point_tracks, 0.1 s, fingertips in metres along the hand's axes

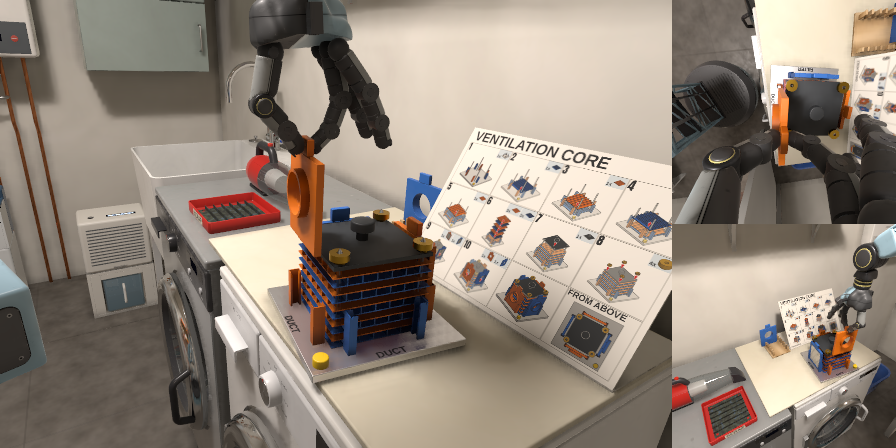R -39 -111 564, 3 92 39, 93 -17 33, 3, tips 0 -14 175, 30 100 175, 0 12 177, -30 95 176. Base. Camera 402, 3 -93 -36
0: (298.7, 34.7, 0.517)
1: (296.1, 137.3, 0.561)
2: (313.4, 135.4, 0.568)
3 thumb: (0.000, -0.014, 0.175)
4 index: (0.030, 0.100, 0.175)
5 middle: (0.000, 0.012, 0.177)
6 ring: (-0.030, 0.095, 0.176)
base: (0.000, 0.000, 0.000)

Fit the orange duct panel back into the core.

0: (298.5, 64.5, 0.530)
1: (297.4, 162.7, 0.573)
2: (311.9, 160.7, 0.579)
3 thumb: (0.000, 0.006, 0.165)
4 index: (0.030, 0.099, 0.175)
5 middle: (0.000, -0.019, 0.160)
